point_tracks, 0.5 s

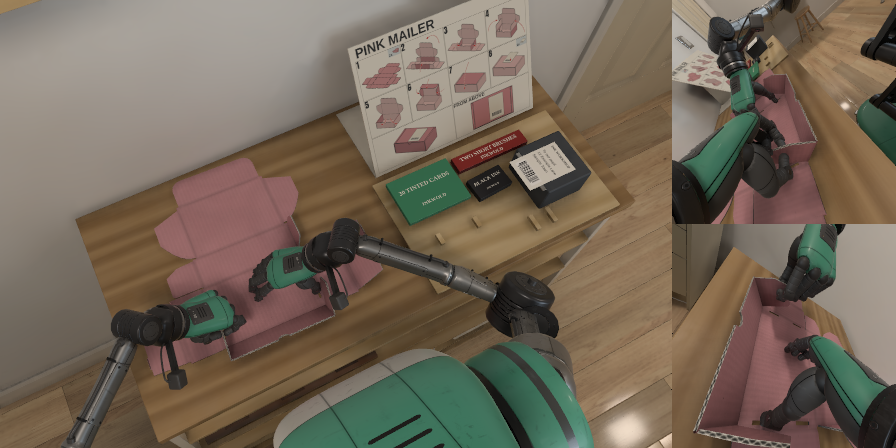R -98 136 1261, -5 43 90, -99 8 -10, 96, tips 17 -10 122, 21 105 124, 3 109 124, -12 107 122, -28 105 102. L -208 205 1186, 4 40 91, -87 47 -17, 0, tips 16 -36 106, 20 -51 107, 7 -45 63, -10 -43 56, -22 -42 50. Base. Camera 2004, 1 -44 -90
0: (284.7, 269.0, 1.153)
1: (314.9, 288.4, 1.267)
2: (256.9, 293.8, 1.256)
3: (0.017, -0.010, 0.122)
4: (0.021, 0.105, 0.124)
5: (0.003, 0.109, 0.124)
6: (-0.012, 0.107, 0.122)
7: (-0.028, 0.105, 0.102)
10: (209.7, 314.5, 1.077)
11: (219.3, 334.5, 1.184)
12: (228.8, 329.2, 1.188)
13: (0.016, -0.036, 0.106)
14: (0.020, -0.051, 0.107)
15: (0.007, -0.045, 0.063)
16: (-0.010, -0.043, 0.056)
17: (-0.022, -0.042, 0.050)
base: (0.000, 0.000, 0.000)

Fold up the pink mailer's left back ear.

0: (284.4, 273.1, 1.171)
1: (314.3, 292.4, 1.282)
2: (261.5, 298.7, 1.274)
3: (0.014, -0.008, 0.122)
5: (0.007, 0.102, 0.128)
10: (184.7, 314.4, 1.037)
11: (196.4, 336.0, 1.145)
12: (214.5, 324.9, 1.150)
13: (0.016, -0.021, 0.107)
14: (0.017, -0.070, 0.108)
15: (0.007, -0.044, 0.069)
16: (-0.010, -0.041, 0.060)
17: (-0.022, -0.040, 0.054)
